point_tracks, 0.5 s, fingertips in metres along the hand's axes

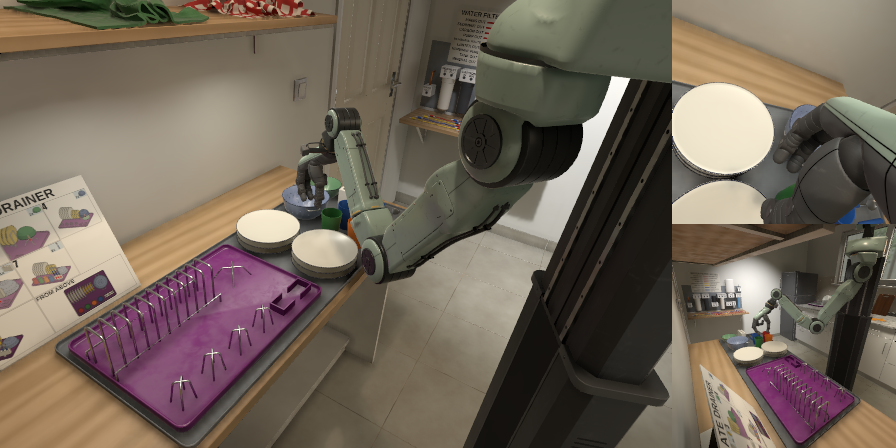R -67 -72 1167, -2 91 41, -51 -37 78, 42, tips 19 26 148, 31 86 150, 8 87 150, -14 48 80. Base. Camera 726, 9 -85 -52
0: (311.1, 155.6, 1.117)
1: (316.5, 200.8, 1.142)
2: (306.4, 193.9, 1.191)
3 thumb: (0.019, 0.026, 0.148)
4 index: (0.031, 0.086, 0.150)
5 middle: (0.008, 0.087, 0.150)
6 ring: (-0.014, 0.048, 0.080)
base: (0.000, 0.000, 0.000)

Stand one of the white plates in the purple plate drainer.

0: (311.8, 162.8, 1.132)
1: (317.0, 207.3, 1.157)
2: (307.1, 200.1, 1.206)
3 thumb: (0.020, 0.026, 0.148)
